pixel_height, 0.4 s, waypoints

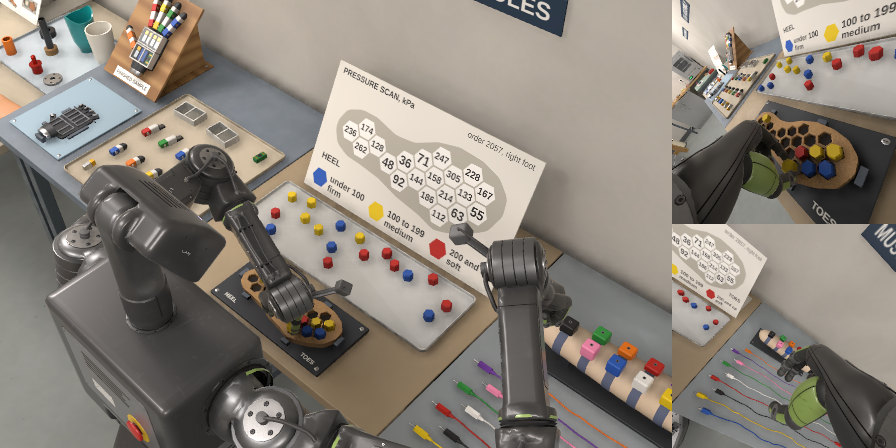R 230 1014 768, -15 98 -11, 70 18 69, 38, tips 15 21 124, 24 73 125, 6 73 125, -10 40 66, -21 39 59. L -141 1326 1032, -1 100 0, 28 0 -96, 7, tips 15 -30 125, 16 -61 126, 7 -44 68, -10 -41 61, -22 -41 55. Base. Camera 1373, -3 71 70, 100 4 0

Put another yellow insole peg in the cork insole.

R517327359500500500499t500500500i500501500m500500500r500500500l500500500 L292322043500501500493t501493499i501506498m500500500r500501500l500500500 B500500500
